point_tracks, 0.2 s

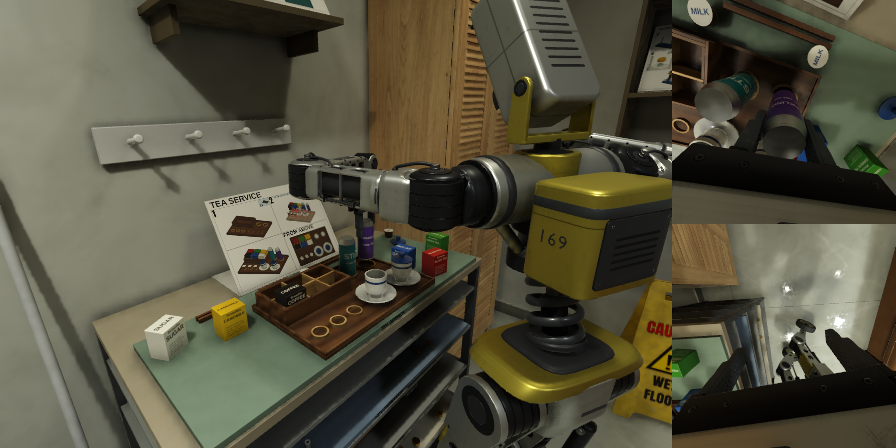R 649 -35 1002, 4 95 31, 81 15 -56, 110. L 92 22 1054, 4 95 31, 64 -26 72, 49. Base. Camera 501, -4 -95 -31
0: (561.4, 170.7, 0.964)
1: (529.6, 208.4, 1.038)
2: (581.4, 214.1, 0.965)
10: (364.1, 192.3, 1.016)
11: (370.9, 227.0, 1.079)
12: (357.9, 233.2, 1.029)
base: (0.000, 0.000, 0.000)

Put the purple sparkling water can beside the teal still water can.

0: (561.6, 170.7, 0.964)
1: (529.8, 208.4, 1.038)
2: (581.6, 214.1, 0.965)
10: (364.3, 195.4, 1.018)
11: (370.5, 230.1, 1.078)
12: (358.7, 236.0, 1.033)
